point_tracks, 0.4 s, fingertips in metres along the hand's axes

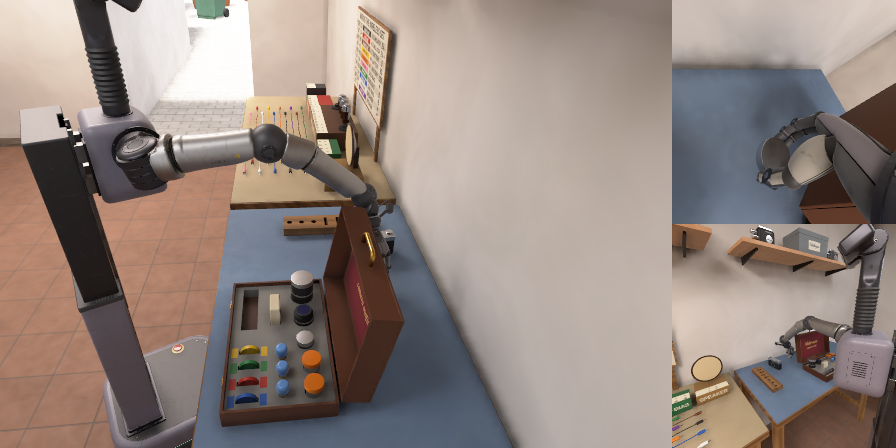R 115 120 1153, -4 83 56, 37 53 -76, 41, tips 12 7 105, 20 60 106, 5 61 105, -8 34 52. Base. Camera 803, 4 -83 -56
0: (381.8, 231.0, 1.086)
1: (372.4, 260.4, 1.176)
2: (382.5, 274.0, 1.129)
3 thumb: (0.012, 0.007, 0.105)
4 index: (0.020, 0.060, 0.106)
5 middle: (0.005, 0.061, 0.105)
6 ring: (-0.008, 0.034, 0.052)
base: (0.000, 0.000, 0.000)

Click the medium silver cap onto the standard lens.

0: (366.9, 200.5, 1.099)
1: (360.6, 234.0, 1.182)
2: (366.6, 243.3, 1.145)
3 thumb: (0.014, 0.025, 0.103)
4 index: (0.019, 0.049, 0.102)
5 middle: (0.005, 0.054, 0.103)
6 ring: (-0.008, 0.034, 0.049)
